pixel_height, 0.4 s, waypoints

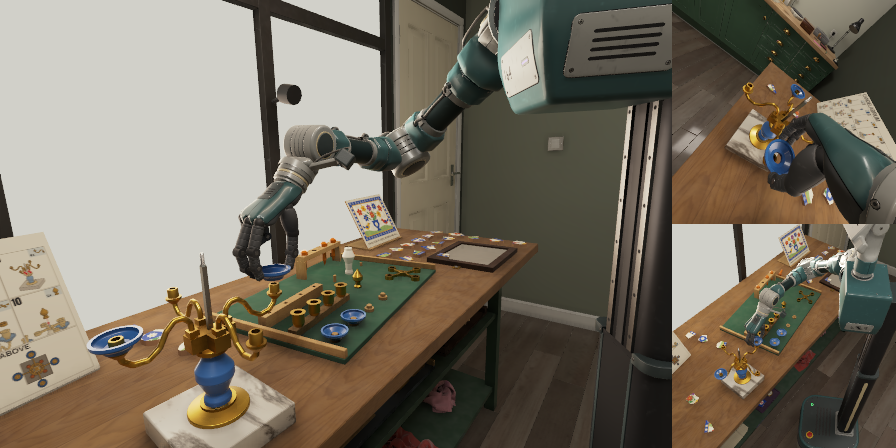R -110 177 575, -2 100 -2, -69 -3 -73, 50, tips 15 14 124, 24 79 125, 6 79 125, -10 42 56, -22 42 51. Base. Camera 399, -1 19 98, 100 4 0

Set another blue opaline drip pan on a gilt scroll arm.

R273273211500500501485t501514498i499492499m500493499r500500500l501499501 B500500500
